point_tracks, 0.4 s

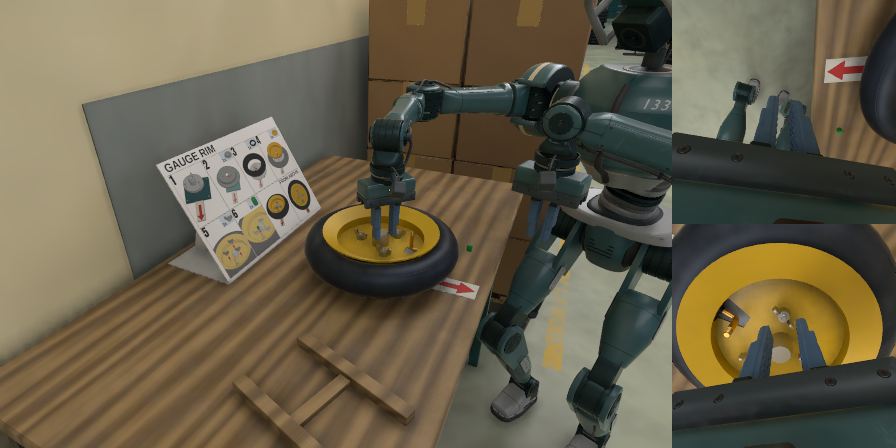R 103 16 920, 1 88 47, -93 19 -32, 27. L 370 14 791, 2 87 49, -71 -33 62, 14. Base. Camera 584, -2 -88 -48
0: (385.7, 177.9, 0.863)
1: (393.3, 228.3, 0.927)
2: (373.3, 232.6, 0.912)
10: (552.6, 169.5, 0.732)
11: (528.6, 227.6, 0.801)
12: (547.2, 234.0, 0.780)
base: (0.000, 0.000, 0.000)

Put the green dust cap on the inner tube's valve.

0: (386.1, 161.9, 0.846)
1: (393.8, 214.3, 0.911)
2: (373.5, 218.4, 0.896)
10: (552.6, 169.5, 0.732)
11: (528.6, 227.7, 0.801)
12: (547.2, 234.0, 0.780)
